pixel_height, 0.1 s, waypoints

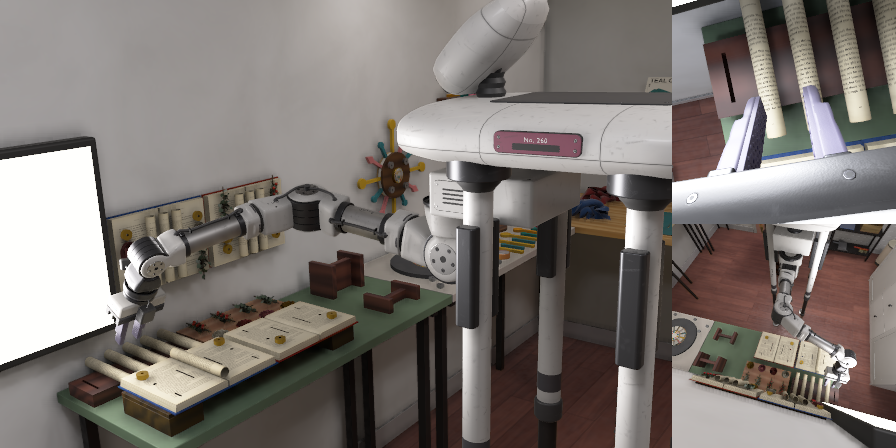R -478 591 1431, -38 87 33, 65 0 76, 31. Base. Camera 723, -1 25 97, 100 5 0

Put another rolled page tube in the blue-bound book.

R112335129500500501500 B500500500
